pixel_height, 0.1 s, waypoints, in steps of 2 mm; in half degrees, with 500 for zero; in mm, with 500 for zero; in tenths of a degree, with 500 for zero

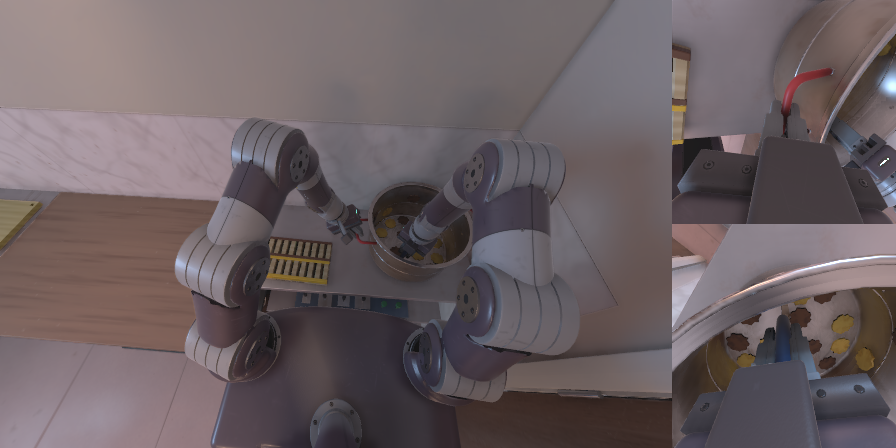R 229 699 355, -6 99 9, -75 -11 65, 18. L 70 666 406, 50 87 7, 86 -50 10, 9. Base. Camera 1613, 0 84 55, 100 0 0

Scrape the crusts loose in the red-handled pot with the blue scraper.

R405228474514517508482 L357232474499500501491 B501501500
